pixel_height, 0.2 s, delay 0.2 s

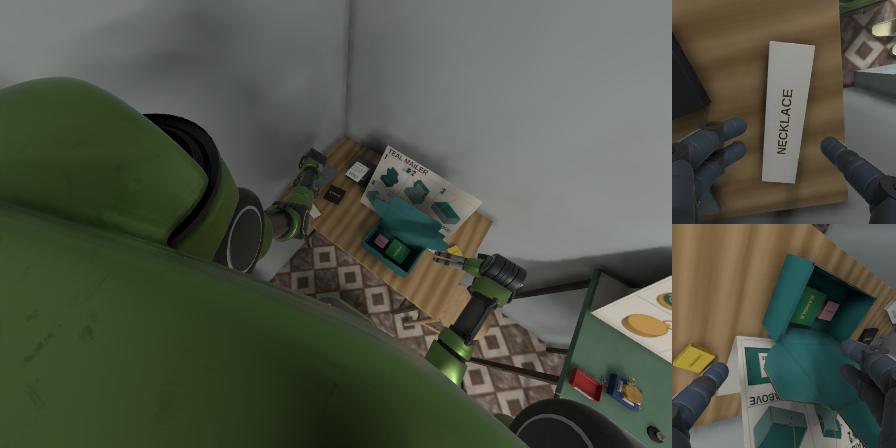R 405 782 214, -34 83 44, -89 -44 12, 96, tips 0 -58 145, 12 56 147, -12 56 147. L -140 918 551, 0 100 0, -81 -1 -59, 63, tips 0 41 145, 12 -40 147, -12 -40 147. Base. Camera 974, 0 91 42, 100 0 0

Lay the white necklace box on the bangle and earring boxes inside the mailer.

R449260192500500500501t500499500i500500500m500500500 L306200039501499499493t500496500i500503500m500504500 B500500500
